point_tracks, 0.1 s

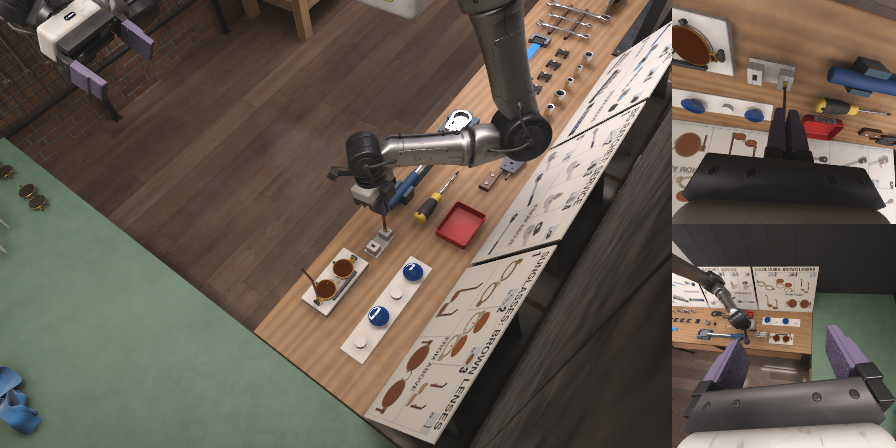R -317 -235 719, 81 57 13, -44 74 -50, 94. L 105 -39 1139, 27 61 74, 59 -71 38, 3. Camera 1070, -11 -54 -84
0: (50.1, 14.1, 0.703)
1: (146.2, 43.8, 0.748)
2: (95.1, 88.0, 0.690)
10: (368.4, 171.1, 1.050)
11: (382.4, 203.0, 1.143)
12: (376.8, 210.0, 1.134)

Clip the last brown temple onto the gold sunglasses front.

0: (50.0, 14.0, 0.703)
1: (146.2, 43.8, 0.748)
2: (95.1, 88.0, 0.690)
10: (367.9, 165.8, 1.034)
11: (381.8, 199.0, 1.127)
12: (376.9, 205.1, 1.120)
